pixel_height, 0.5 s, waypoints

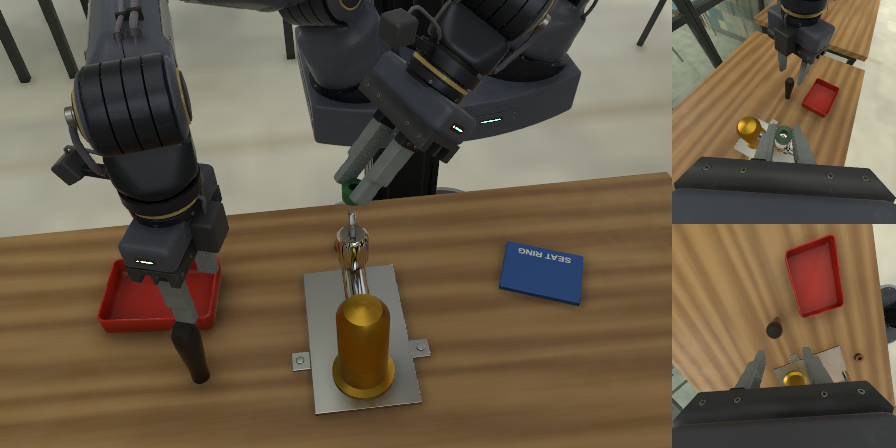R -159 501 388, 1 100 1, 21 -1 98, 52. L 4 435 462, -61 72 -33, -47 0 88, 22. Camera 658, -3 73 68, 100 4 0

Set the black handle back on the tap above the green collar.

R176309132499486501500 L353199202500499501494
